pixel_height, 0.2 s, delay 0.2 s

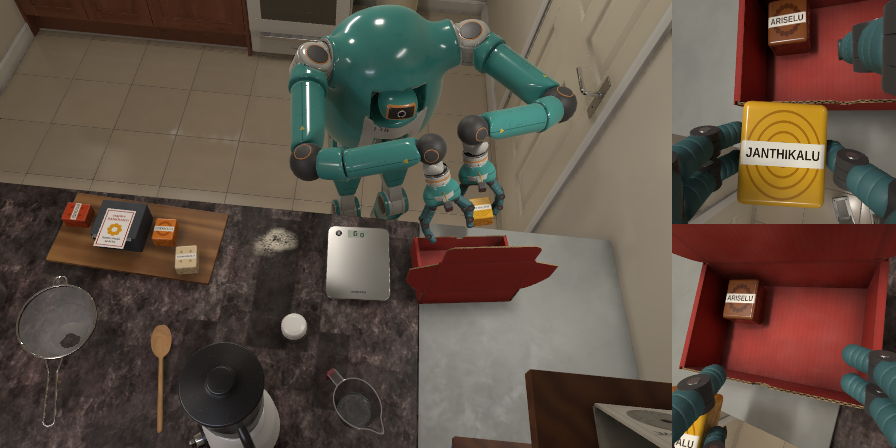R 337 1165 720, 34 86 -39, -94 26 -24, 84, tips 0 -51 146, 12 50 147, -12 50 147. L 428 1180 793, 27 89 -37, -96 28 -2, 51, tips 0 34 145, 12 -34 147, -12 -35 147. Base. Camera 1317, 4 85 53, 100 -4 0

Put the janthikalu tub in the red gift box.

R418207156497484515501t500500500i500500500m500500500 L489236125502495474485t500489498i500510499m500509499 B500500500
